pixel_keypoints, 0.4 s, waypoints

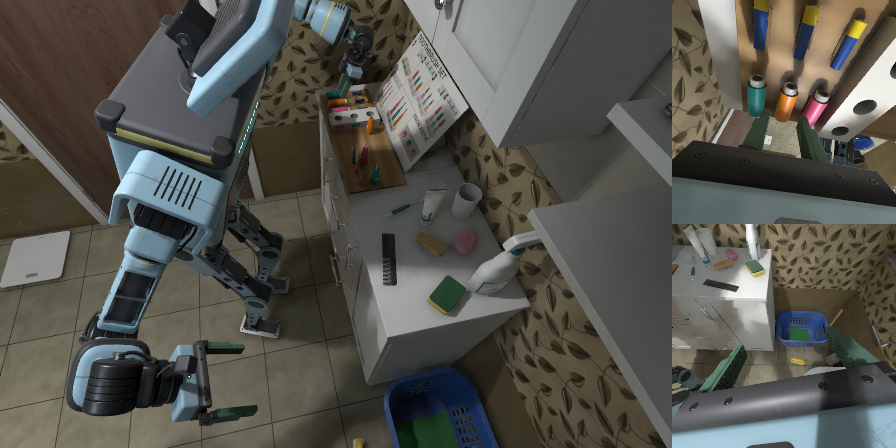R -172 283 671, 77 20 61, 35 65 -67, 110. L 23 -515 1406, -35 57 74, 21 82 -53, 38. Base. Camera 974, 1 -55 -84

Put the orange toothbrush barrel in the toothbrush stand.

R339733500 L516277530505323528503309528 B500500500
